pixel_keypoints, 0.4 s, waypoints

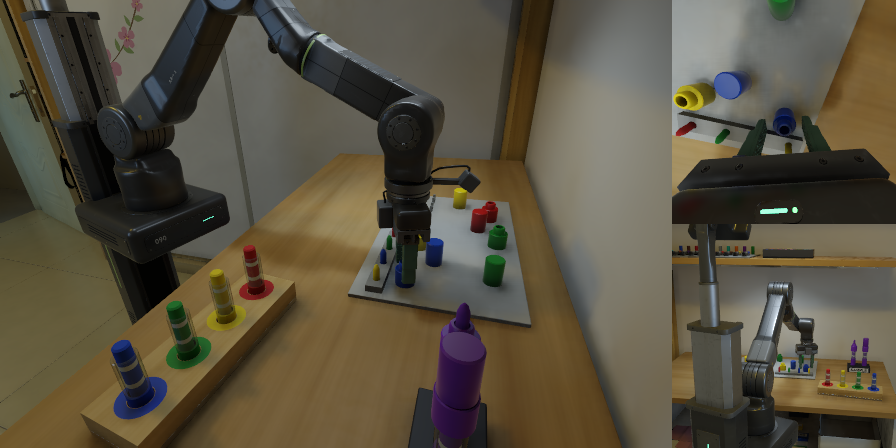R 114 68 596, 5 90 44, 0 44 -90, 50. Base. Camera 370, -5 -90 -44

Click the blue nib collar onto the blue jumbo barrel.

R570472512564554514572591507 B500500500
